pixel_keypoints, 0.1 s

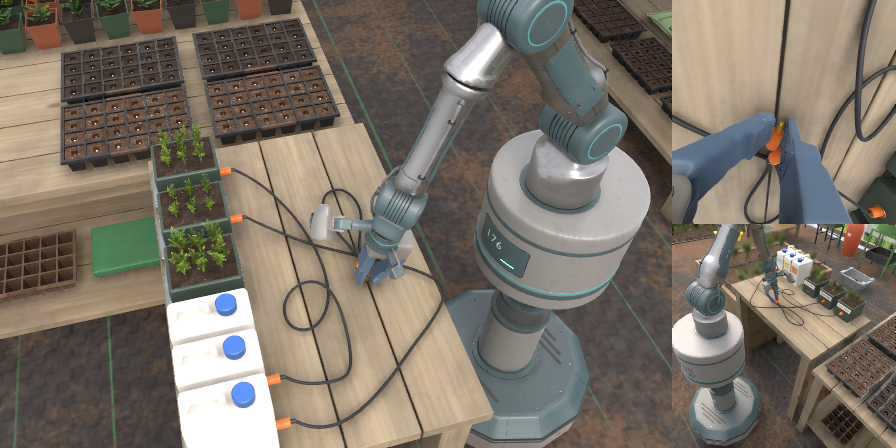R 56 106 1349, -23 57 79, -97 -8 -23, 13. Base. Camera 1973, 0 -65 -76

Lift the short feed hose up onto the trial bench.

R545532498533580497523579499 B500500500
